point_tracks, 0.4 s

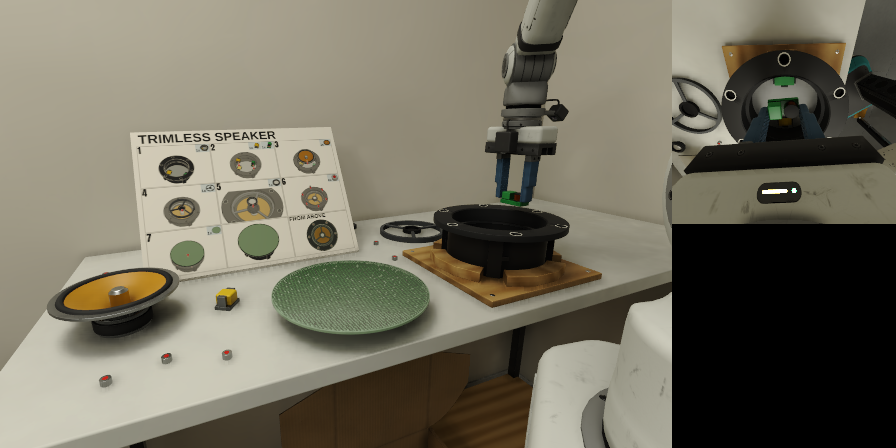R 333 -58 679, 2 96 26, 44 23 -87, 43. Camera 276, -2 -96 -27
0: (520.0, 126.0, 0.647)
1: (498.6, 189.7, 0.706)
2: (527.5, 194.9, 0.652)

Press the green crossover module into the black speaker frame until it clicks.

0: (525.6, 134.6, 0.653)
1: (507.2, 197.4, 0.709)
2: (530.5, 202.4, 0.661)
